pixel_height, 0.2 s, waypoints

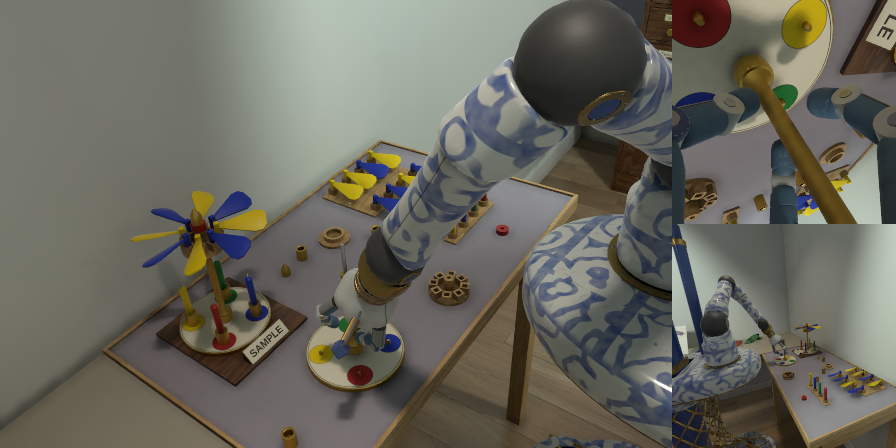R -47 689 685, -28 86 43, -49 -51 71, 35, tips 0 -26 147, 22 13 146, -22 12 146. Base. Camera 761, -6 59 81, 99 10 0

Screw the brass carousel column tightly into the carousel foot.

R352332046500500500501t500500500i501500500m500500500 B500500500
